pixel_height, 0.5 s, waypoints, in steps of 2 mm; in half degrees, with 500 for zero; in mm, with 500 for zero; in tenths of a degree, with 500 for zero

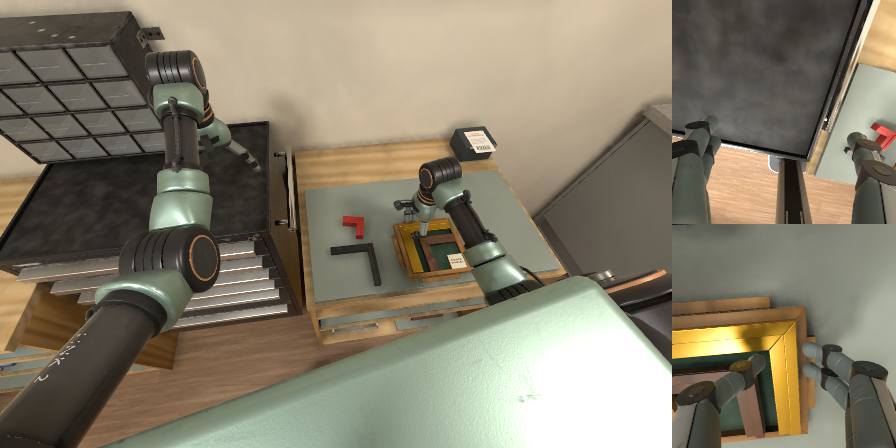R 235 680 438, 0 100 5, -12 -5 99, 38, tips 0 -28 145, 12 27 146, -12 27 147. L -268 474 457, 0 100 0, 95 0 31, 126, tips 0 75 145, 12 -74 147, -12 -74 147. Base. Camera 1556, 0 84 55, 100 0 0

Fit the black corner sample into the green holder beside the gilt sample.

R399230449501569498493t500502501i500497501m500498501 L225172541500500500500 B500500500
